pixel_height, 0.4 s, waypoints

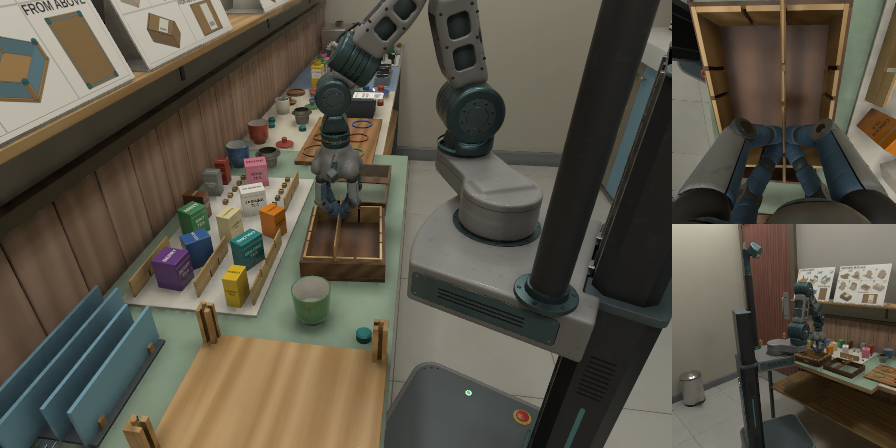R -5 520 878, 3 100 1, -64 1 77, 6, tips 0 -12 155, 12 0 156, 0 13 156, -12 0 156. Base. Camera 600, -1 54 84, 100 2 0

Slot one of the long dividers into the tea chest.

R339218054497500501494t500508496i483500490m501483490r513500493 B500500500
